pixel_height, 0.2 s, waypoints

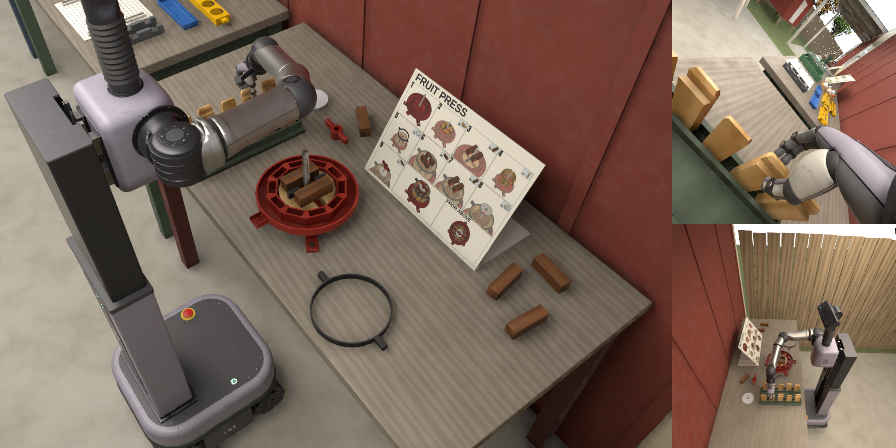R -238 1126 1424, 0 100 0, -58 0 81, 26, tips 13 20 105, 20 59 105, 5 59 105, -8 34 55. Base. Camera 1245, 0 77 64, 100 0 0

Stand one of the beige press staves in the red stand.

R248094102500500500501t500500500i500500500m500500500r500500500 B500500500
